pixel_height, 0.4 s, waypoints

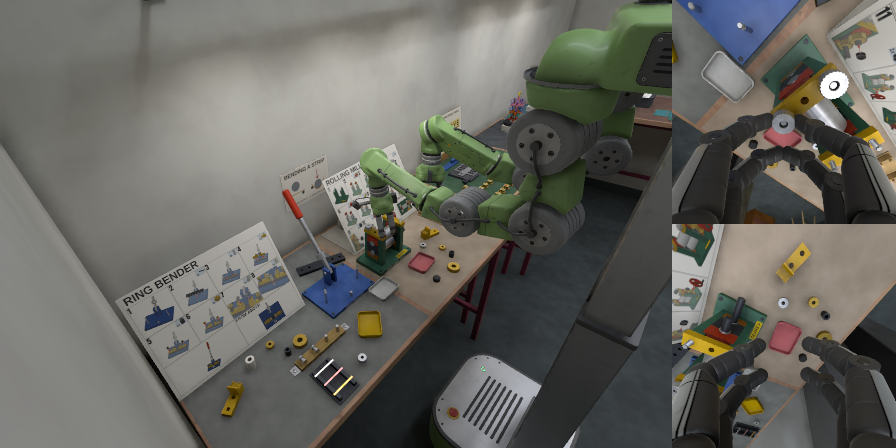R 268 640 983, -4 99 -15, 97 0 -26, 36, tips 18 -26 146, 18 26 147, -18 26 147, -18 -26 146. L 120 677 902, 16 99 1, -3 -1 100, 17, tips 18 16 146, 18 -17 146, -18 -6 142, -18 4 142. Base. Camera 841, -4 58 82, 100 7 0

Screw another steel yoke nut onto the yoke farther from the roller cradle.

R426204201t500500500i500500499m500499499r500500500 L384232165500601500485t500477489i501536481m500521488r500479488 B500500500
